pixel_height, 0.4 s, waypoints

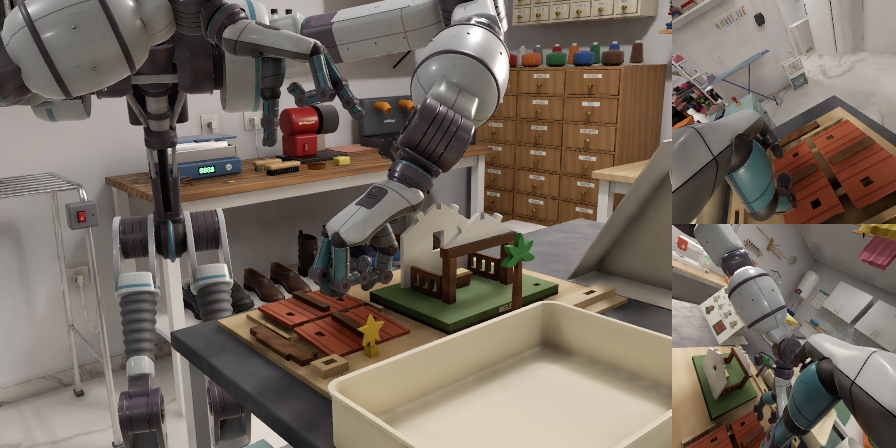R -38 85 951, 25 96 -8, 92 -26 -30, 85, tips 21 -13 152, 22 129 153, 9 54 93. L 16 321 869, -6 100 8, 81 0 59, 14, tips 24 -34 133, 26 -83 135, 9 -54 93. Camera 396, -1 24 97, 100 3 0

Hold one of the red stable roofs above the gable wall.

R311122312500500500501t500500500i500501500m500500499 L352330019499500500501t500500499i500500500m500500500
